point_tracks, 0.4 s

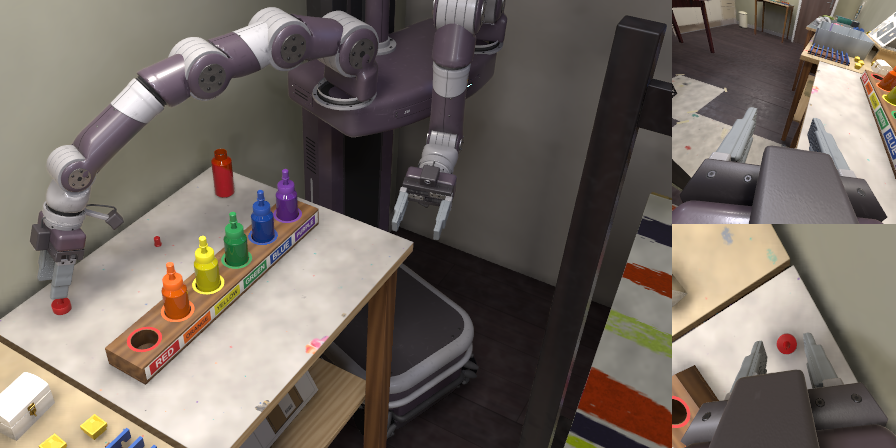R -500 103 1378, -29 87 41, -60 -49 63, 50. L 151 4 1456, -31 77 -55, -95 -21 25, 68. Base. Camera 997, 0 -79 -62
0: (61.6, 222.4, 1.329)
1: (59.3, 292.3, 1.356)
2: (44.7, 270.9, 1.400)
10: (431.5, 177.5, 1.522)
11: (392.9, 220.4, 1.467)
12: (439.0, 230.2, 1.445)
base: (0.000, 0.000, 0.000)

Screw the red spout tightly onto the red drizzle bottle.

0: (66.0, 236.0, 1.346)
1: (62.6, 304.5, 1.374)
2: (48.4, 282.7, 1.417)
10: (431.5, 177.6, 1.522)
11: (392.8, 220.6, 1.467)
12: (438.9, 230.4, 1.445)
